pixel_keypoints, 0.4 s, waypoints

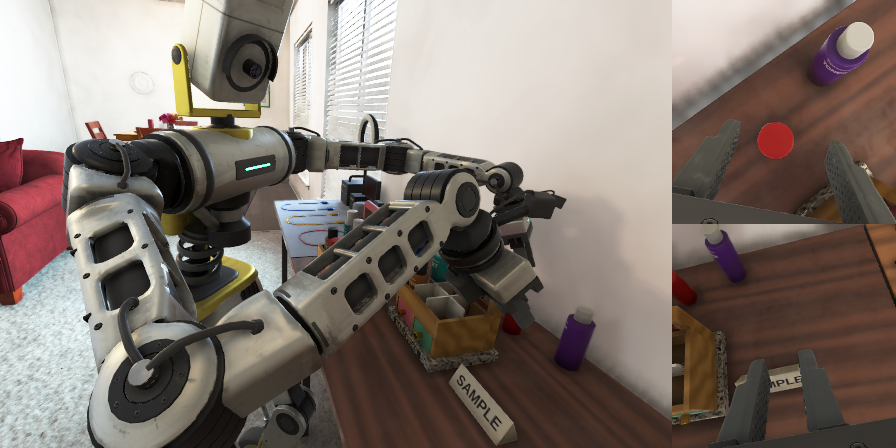R 236 114 429, 60 67 43, 27 33 -90, 23. L 427 98 720, 30 95 8, -56 24 -79, 65. Base. Camera 473, 5 -94 -33

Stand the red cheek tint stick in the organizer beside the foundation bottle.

R638540500 L668544543677629545684607537 B500500500
